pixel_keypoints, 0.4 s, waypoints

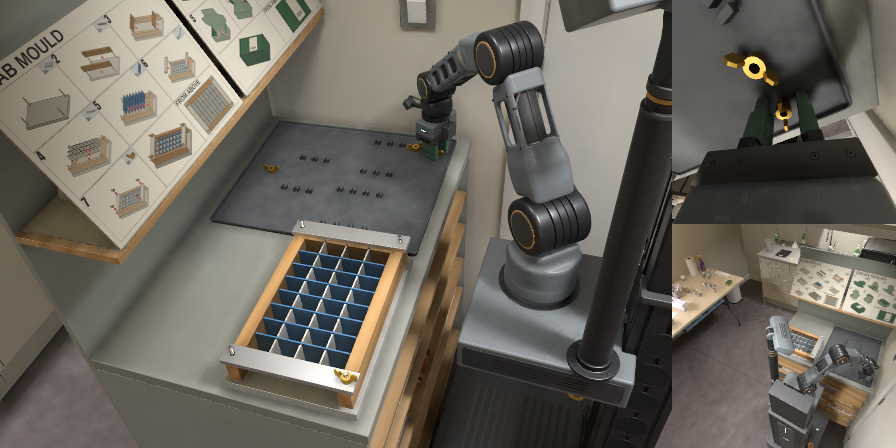R 250 -183 1587, 10 74 67, 69 -54 49, 31. Base. Camera 968, -10 -74 -67

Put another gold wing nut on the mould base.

R598328500596392505600386495 B500500500
